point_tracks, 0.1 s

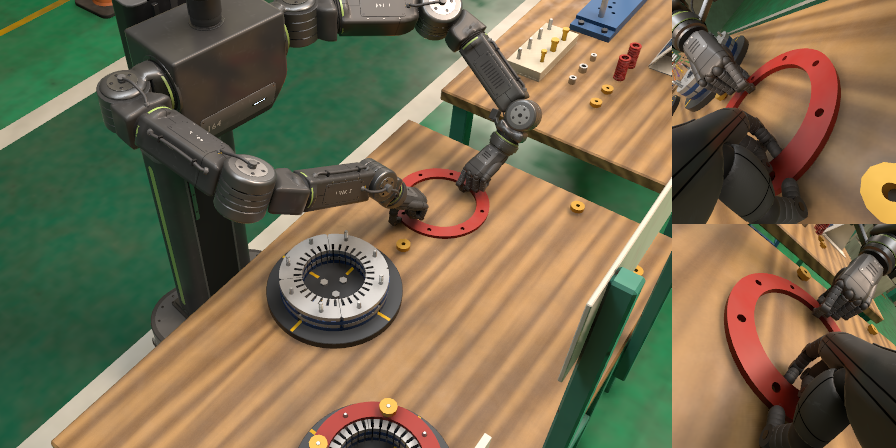R 153 -10 1630, 1 69 72, 86 -38 35, 14, tips 14 20 90, 15 57 92, 6 36 55, -8 33 49, -18 33 45. L 313 -81 1696, 1 69 72, 86 -38 35, 13, tips 14 -23 90, 14 -60 91, 5 -37 61, -8 -34 54, -18 -33 49. Base. Camera 1172, -1 -69 -72
0: (408.7, 178.1, 1.543)
1: (399.0, 221.5, 1.624)
2: (411.7, 215.7, 1.636)
3: (0.014, 0.020, 0.090)
4: (0.015, 0.057, 0.092)
5: (0.006, 0.036, 0.055)
6: (-0.008, 0.033, 0.049)
7: (-0.018, 0.033, 0.045)
10: (479.8, 146.7, 1.610)
11: (478.8, 184.7, 1.702)
12: (467.4, 189.9, 1.690)
13: (0.014, -0.023, 0.090)
14: (0.014, -0.060, 0.091)
15: (0.005, -0.037, 0.061)
16: (-0.008, -0.034, 0.054)
17: (-0.018, -0.033, 0.049)
base: (0.000, 0.000, 0.000)

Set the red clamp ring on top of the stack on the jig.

0: (408.7, 177.1, 1.541)
1: (401.5, 219.4, 1.624)
2: (409.1, 215.9, 1.631)
3: (0.015, 0.029, 0.087)
4: (0.016, 0.046, 0.088)
5: (0.006, 0.037, 0.053)
6: (-0.008, 0.035, 0.048)
7: (-0.018, 0.034, 0.043)
10: (479.9, 145.4, 1.607)
11: (476.6, 184.5, 1.697)
12: (469.6, 187.7, 1.690)
13: (0.015, -0.031, 0.087)
14: (0.016, -0.051, 0.088)
15: (0.005, -0.037, 0.058)
16: (-0.008, -0.034, 0.052)
17: (-0.017, -0.034, 0.047)
